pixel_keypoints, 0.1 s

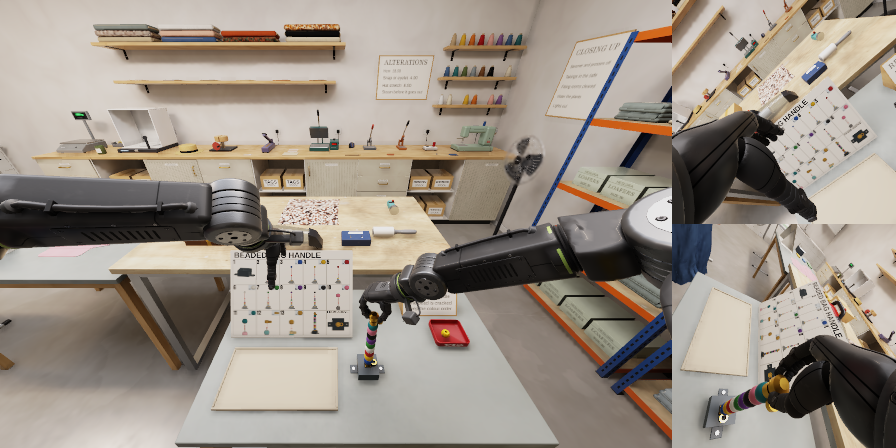R 96 230 561, 1 86 51, -84 -27 47, 18, tips 12 24 104, 20 55 104, 5 55 105, -8 34 50, -18 33 45. L -122 88 464, 0 86 51, 2 51 -86, 81, tips 13 10 103, 18 -89 104, 3 -90 105, -11 -90 102, -24 -88 86. Base. Camera 736, 0 -86 -51

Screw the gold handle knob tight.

R540584498540642497533633493t502513496i499495499m500492497r500501498l500501499 L432486500435589500445540500 B500500500
